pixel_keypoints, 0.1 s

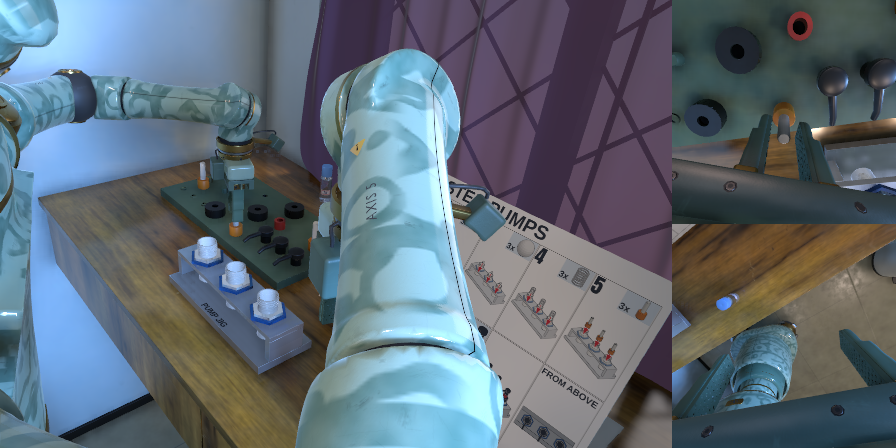R 19 110 478, -8 86 50, 39 49 -78, 110. L -196 -25 1103, -8 86 50, 34 49 -80, 26. Base. Camera 614, 8 -86 -50

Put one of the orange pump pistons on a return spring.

R538511501 L399395501401484510398476491 B500500500
